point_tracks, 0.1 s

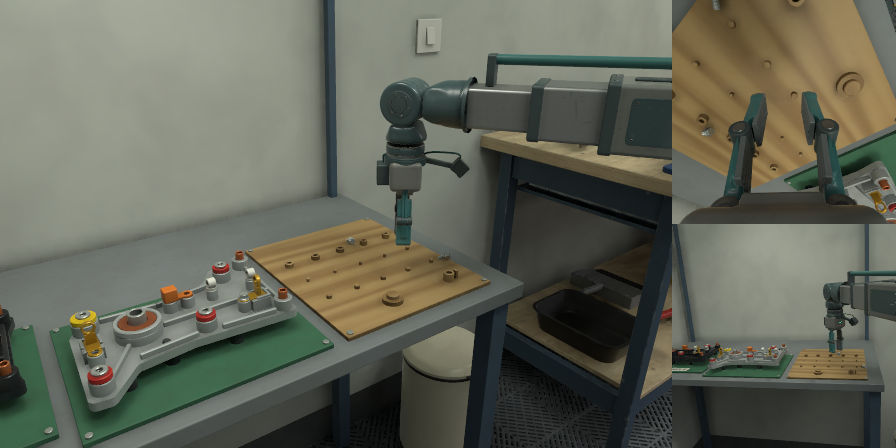R 117 14 943, 2 92 38, -5 38 -92, 33. Base. Camera 464, -1 -92 -38
0: (403.7, 165.2, 0.897)
1: (400.6, 225.1, 0.967)
2: (402.5, 237.0, 0.918)
base: (0.000, 0.000, 0.000)

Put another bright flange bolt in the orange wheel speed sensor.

0: (435.9, 170.8, 0.943)
1: (432.3, 227.5, 1.013)
2: (432.6, 239.0, 0.965)
